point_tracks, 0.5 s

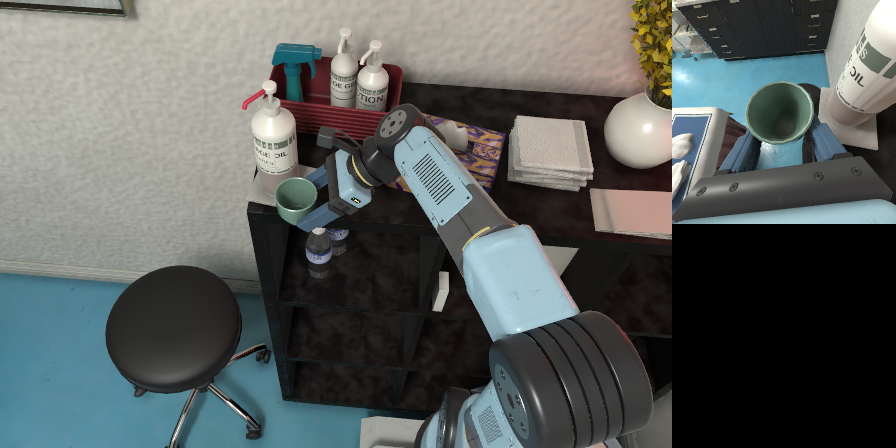R -51 -30 1006, -73 43 53, -8 -82 56, 64. Camera 2031, 1 -57 -82
0: (357.9, 171.6, 0.942)
1: (306.5, 225.7, 0.983)
2: (304.1, 185.7, 1.030)

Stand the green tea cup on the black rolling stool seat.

0: (301.4, 236.2, 1.003)
1: (255.4, 282.6, 1.046)
2: (255.0, 246.9, 1.088)
